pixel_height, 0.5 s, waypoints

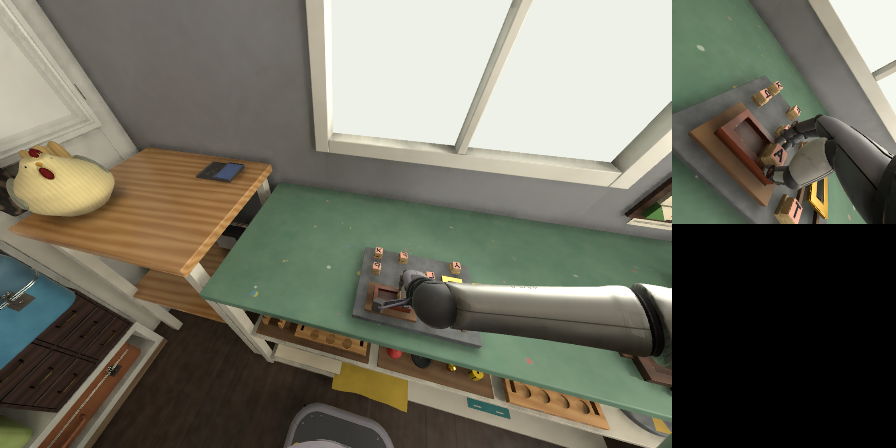R 164 511 252, 0 100 1, 22 -1 98, 28, tips 12 19 104, 19 60 105, 5 60 105, -8 36 47. Base. Camera 574, 0 72 70, 100 0 0

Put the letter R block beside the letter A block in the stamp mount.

R405290086500510500502t500499500i500500500m500500500r500499504
